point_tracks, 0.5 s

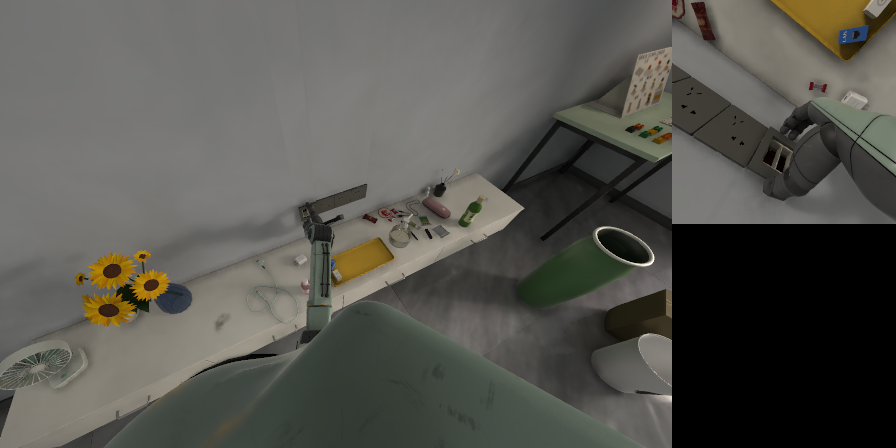R -115 -44 993, -38 -68 62, 5 66 75, 81, tips 19 5 148, 31 105 150, 8 105 150, -13 50 71. Base. Head -59 52. Camera 940, 0 -62 -78
0: (318.2, 232.2, 0.918)
1: (307.4, 204.9, 0.955)
2: (310.5, 220.7, 1.031)
3: (0.019, 0.005, 0.148)
4: (0.031, 0.105, 0.150)
5: (0.008, 0.105, 0.150)
6: (-0.013, 0.050, 0.071)
base: (0.000, 0.000, 0.000)
head: (-1.033, 0.901)

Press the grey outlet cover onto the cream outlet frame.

0: (319.1, 231.8, 0.926)
1: (307.1, 204.4, 0.955)
2: (310.0, 219.8, 1.036)
3: (0.019, 0.004, 0.148)
4: (0.031, 0.106, 0.150)
5: (0.008, 0.106, 0.150)
6: (-0.013, 0.049, 0.071)
head: (-1.030, 0.901)
